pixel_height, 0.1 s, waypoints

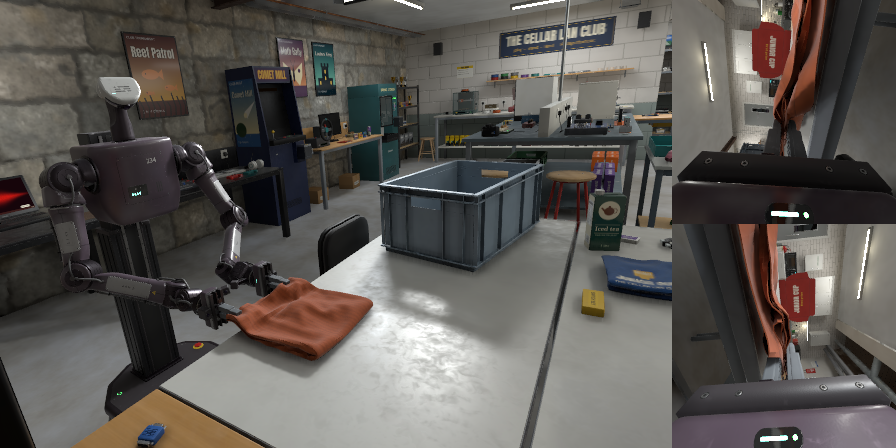R -320 548 984, 83 0 -56, 0 -100 0, 7. L -204 549 1159, 83 0 -56, 0 100 0, 8. Base. Camera 589, -2 30 96, 100 8 0

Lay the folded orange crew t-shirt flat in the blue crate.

R235308063504501506498 L285278062505500506501
